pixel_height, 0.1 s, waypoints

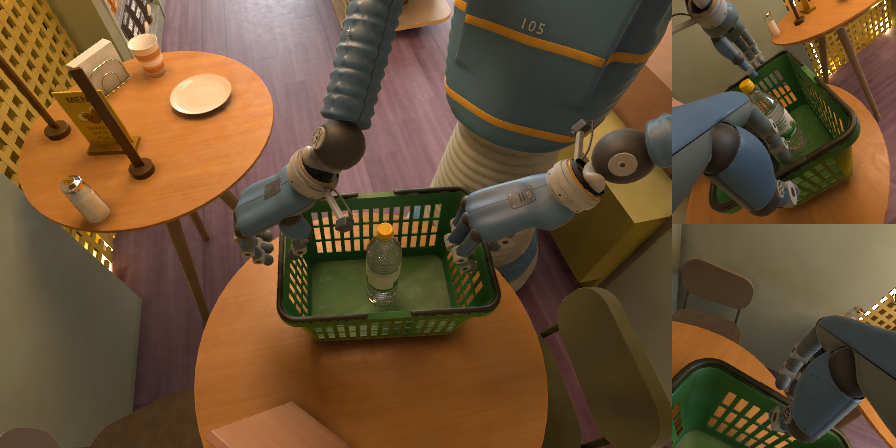R -168 747 438, 0 100 1, -100 0 -4, 30, tips 27 46 197, 36 101 199, 7 102 199, -22 105 194. L 254 762 453, 0 100 0, 100 0 3, 32, tips 27 -46 198, 37 -104 200, 7 -104 200, -22 -104 194. Camera 994, -5 83 56, 100 7 0

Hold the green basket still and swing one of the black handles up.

R278252247500500500488t501512497i500494499m500498499r500500500 L480243232500500500499t500500500i500500500m500500500r500500500
